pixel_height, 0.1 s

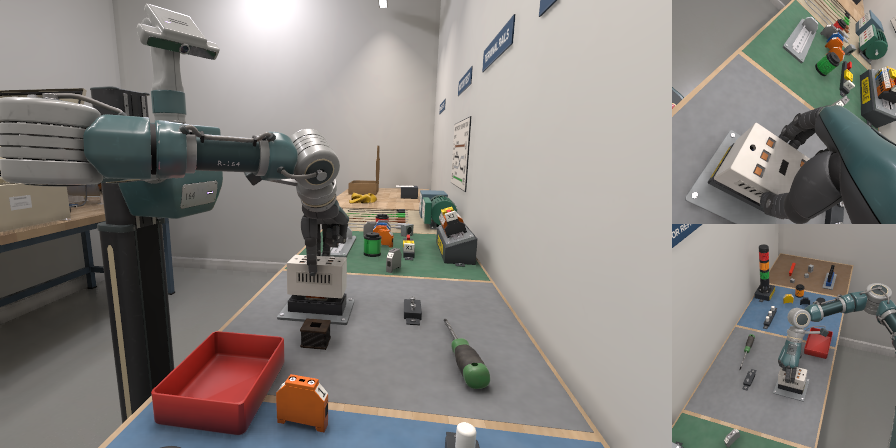R -35 207 685, -1 100 0, 18 0 98, 53, tips 15 12 124, 24 80 126, 7 80 125, -10 42 56, -22 42 51. Base. Camera 302, 0 19 98, 100 0 0

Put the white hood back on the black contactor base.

R317265089500500500485t501520497i499489499m500490498r500500500l500500500 B500500500
